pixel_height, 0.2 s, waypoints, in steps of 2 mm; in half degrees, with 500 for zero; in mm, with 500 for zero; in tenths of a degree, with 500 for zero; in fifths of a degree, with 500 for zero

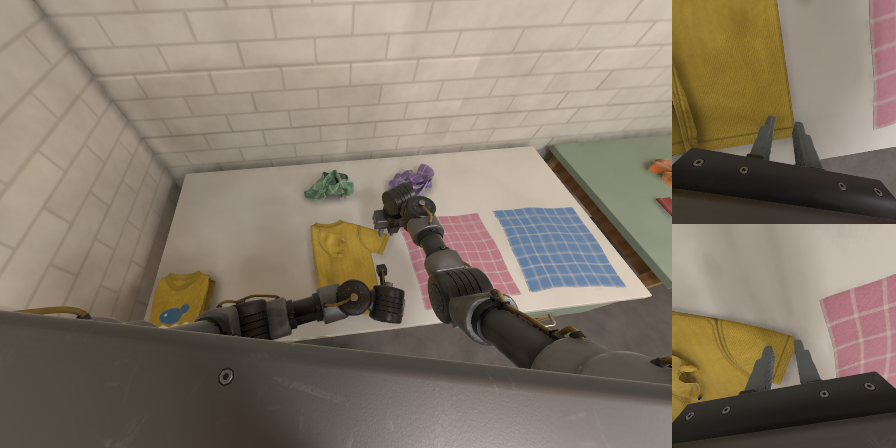R 178 764 456, -1 100 5, 99 0 10, 28. L 128 765 209, 7 96 27, 97 0 -24, 26. Base. Head 6 57. Camera 1598, 0 84 54, 100 0 0

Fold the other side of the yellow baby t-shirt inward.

R385232415 L378302415 B500500500 E500500
